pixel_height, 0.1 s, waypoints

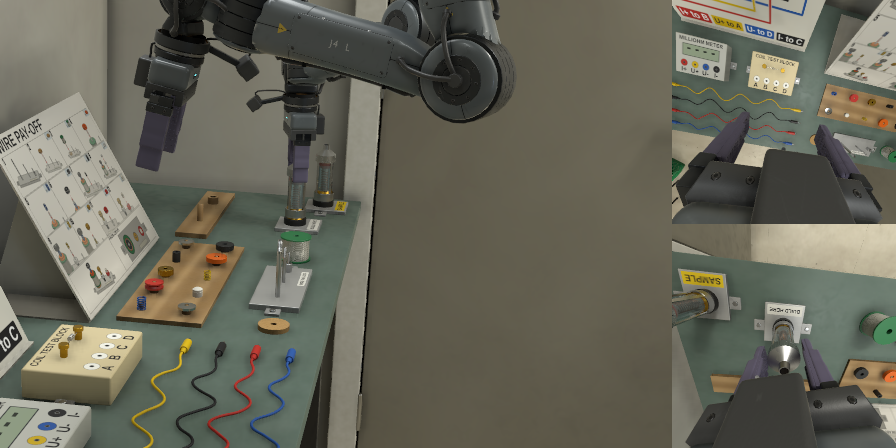R -42 530 2102, 1 100 -1, 20 -1 -98, 49. L -210 336 1407, -20 98 1, 5 0 100, 94. Base. Camera 641, 2 29 96, 100 -6 0

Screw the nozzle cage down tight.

R296171111500447501500 L156149305500501500500 B500500500
